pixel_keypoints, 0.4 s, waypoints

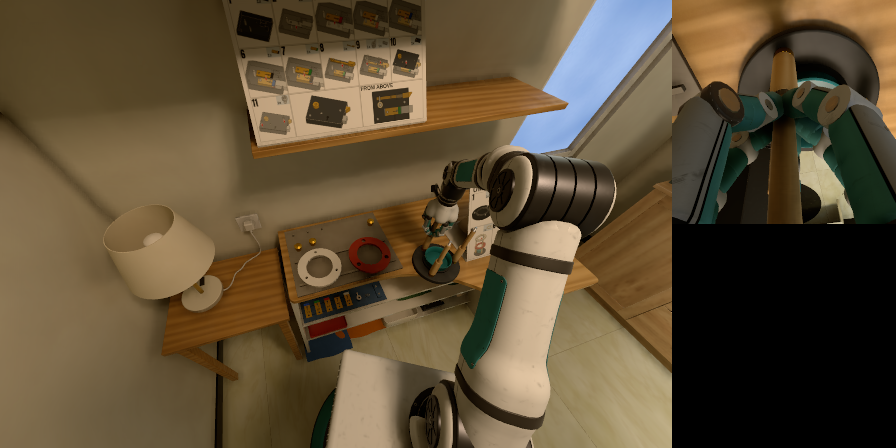R 353 24 883, 0 66 76, 62 59 -51, 9, tips 0 -12 146, 11 -6 147, 10 8 146, -5 11 146, -12 -1 146. Camera 817, 0 -66 -75

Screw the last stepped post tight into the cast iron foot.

R606473496591503500600512493t500497499i502500500m501502500r498502499l498499500
